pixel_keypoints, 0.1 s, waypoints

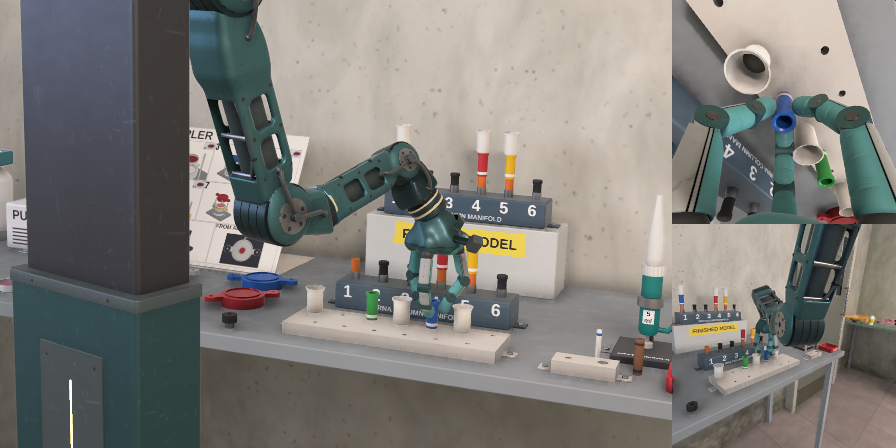R 158 133 1835, -2 98 20, -99 0 -14, 18, tips 0 -18 153, 15 9 153, -14 8 152. Base. Camera 551, 3 -98 -20

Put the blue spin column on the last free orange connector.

R599513500601619499588619501t500504498i494497497m506497497 B500500500
